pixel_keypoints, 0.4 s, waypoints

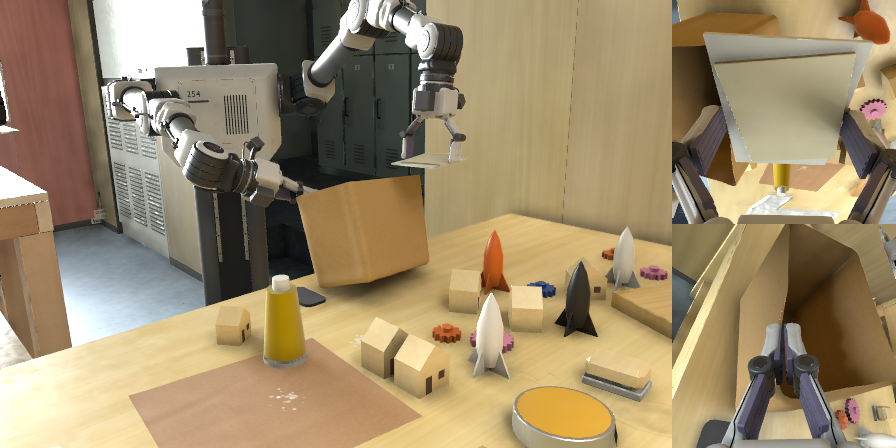R -49 -53 1169, 84 24 48, 52 -57 -63, 1. L 181 -123 1139, -7 99 15, 75 15 -64, 92. Camera 1225, -3 -96 -27

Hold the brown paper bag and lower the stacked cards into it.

R419433500473462499476455502 L547311516564408518520401513
